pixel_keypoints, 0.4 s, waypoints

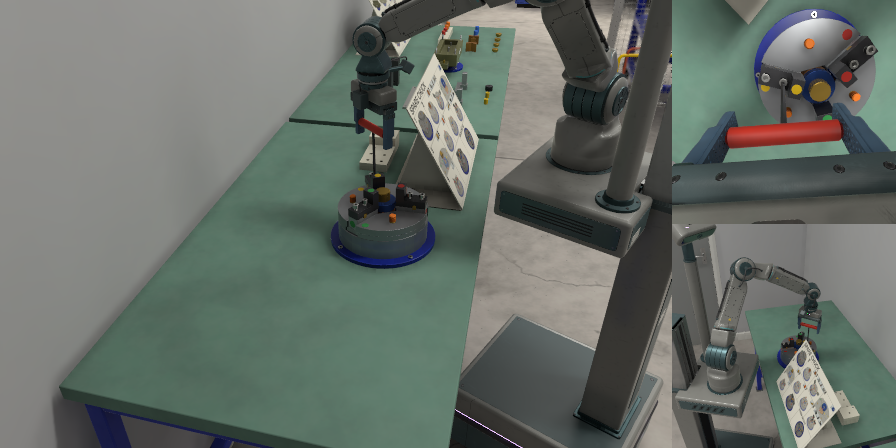R 85 -201 1387, 4 84 55, 55 44 -71, 95. Base. Camera 1679, -4 -84 -55

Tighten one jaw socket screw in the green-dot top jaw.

R535266478514340465557351494 B500500500
